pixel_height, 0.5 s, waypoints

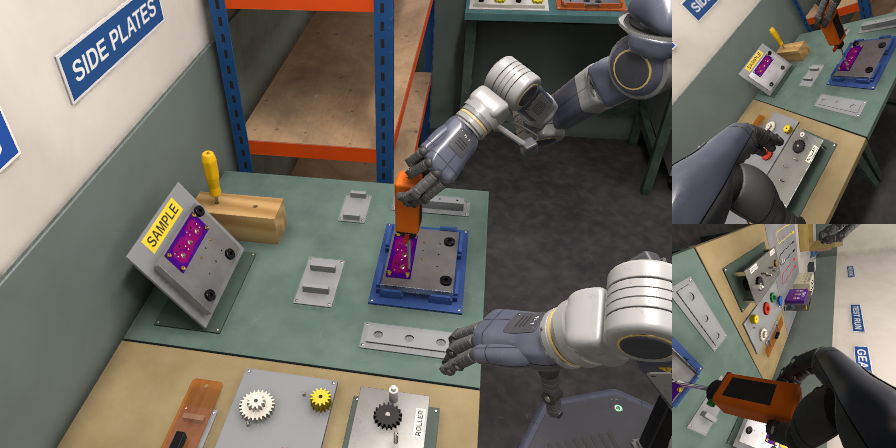R 92 633 863, -69 69 22, -31 -1 -95, 36, tips 14 21 124, 24 72 125, 7 73 126, -11 43 56, -22 42 51. L 165 611 450, 0 100 0, 75 0 -66, 96, tips 15 12 123, 21 -106 124, 4 -106 125, -13 -107 122, -28 -104 102. Base. Camera 864, -3 63 78, 100 6 0

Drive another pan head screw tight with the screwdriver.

R409188231500499500485t502532489i498485496m499485495r500500500l501499500 L507379253 B501500500
